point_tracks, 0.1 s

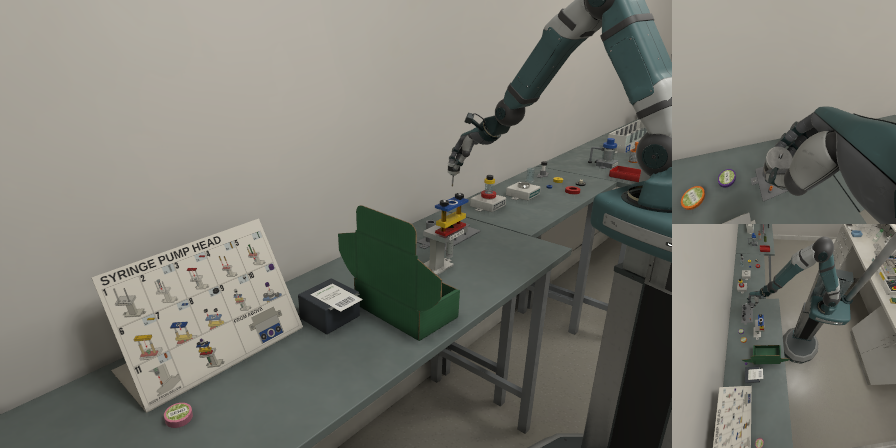R 351 -177 1525, -44 82 37, 0 -41 91, 27, tips 15 25 124, 21 67 125, 3 67 125. Base. Camera 763, -4 -92 -39
0: (475.6, 127.2, 1.481)
1: (455.4, 165.6, 1.504)
2: (452.1, 160.8, 1.547)
3: (0.015, 0.025, 0.124)
4: (0.021, 0.067, 0.125)
5: (0.003, 0.067, 0.125)
base: (0.000, 0.000, 0.000)

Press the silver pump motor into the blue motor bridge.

0: (474.6, 124.3, 1.432)
1: (454.2, 163.8, 1.457)
2: (451.2, 160.6, 1.486)
3: (0.020, 0.070, 0.102)
4: (0.020, 0.036, 0.112)
5: (0.005, 0.051, 0.118)
